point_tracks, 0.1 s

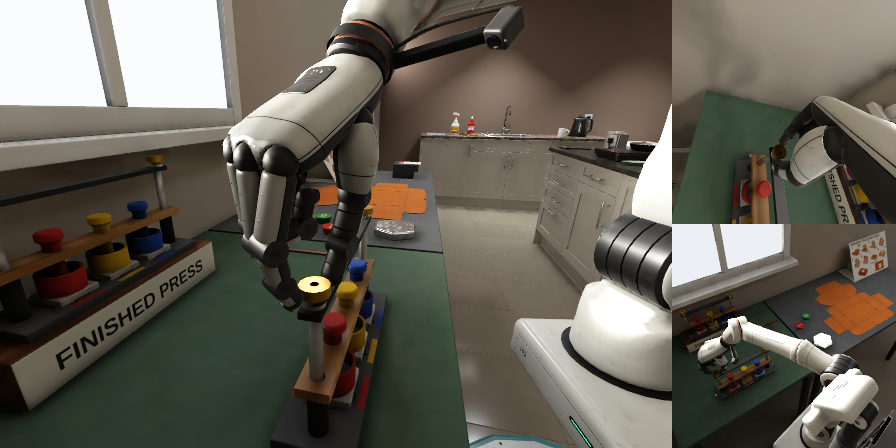R -20 48 295, -1 95 33, -70 23 -68, 16, tips 19 41 176, 23 94 177, 9 63 98, -14 59 88, -31 57 79. Base. Camera 337, 0 -95 -33
0: (310.2, 139.5, 0.256)
1: (326.7, 269.8, 0.307)
2: (297.1, 283.2, 0.283)
3: (0.019, 0.041, 0.176)
4: (0.023, 0.094, 0.177)
5: (0.009, 0.063, 0.098)
6: (-0.014, 0.059, 0.088)
7: (-0.031, 0.057, 0.079)
base: (0.000, 0.000, 0.000)

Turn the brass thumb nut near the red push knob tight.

0: (309.5, 140.3, 0.256)
1: (323.1, 271.7, 0.305)
2: (299.9, 282.2, 0.286)
3: (0.002, 0.048, 0.176)
4: (0.039, 0.087, 0.177)
5: (0.009, 0.063, 0.097)
6: (-0.014, 0.059, 0.087)
